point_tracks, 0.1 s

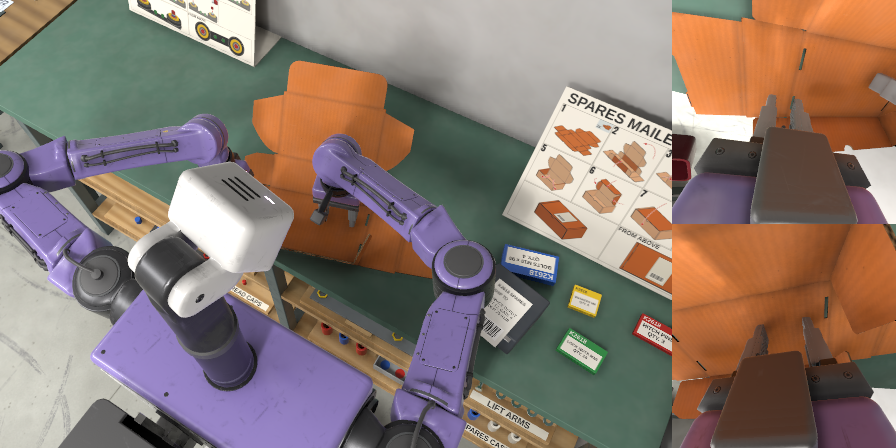R 7 -17 1283, 2 50 87, 97 21 -14, 50. L -198 -46 1266, 22 53 82, 93 13 -33, 23. Base. Camera 1131, -3 -49 -87
0: (337.2, 184.1, 1.179)
1: (322.5, 211.8, 1.288)
2: (354.1, 218.4, 1.278)
10: (219.8, 167.0, 1.168)
11: (250.3, 202.5, 1.259)
12: (232.4, 200.1, 1.273)
base: (0.000, 0.000, 0.000)

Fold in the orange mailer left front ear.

0: (336.5, 188.7, 1.193)
1: (322.3, 215.5, 1.303)
2: (353.6, 222.1, 1.292)
10: (165.2, 184.7, 1.169)
11: (207.0, 217.8, 1.248)
12: (199.9, 218.1, 1.259)
